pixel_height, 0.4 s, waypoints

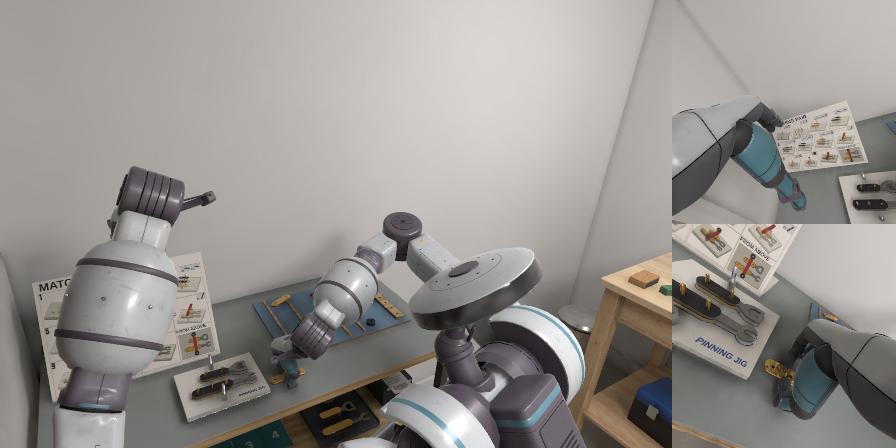R -110 885 965, -2 100 3, -47 -3 88, 9, tips 24 36 133, 26 77 135, 9 54 89. L -366 434 792, -11 97 23, 71 24 -67, 119, tips 22 14 152, 30 -130 154, 6 -130 154. Base. Camera 884, 1 40 92, 100 -3 0

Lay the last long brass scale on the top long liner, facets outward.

R284370020500500500491t501513495i502486494m500500494 L143258449 B500500500
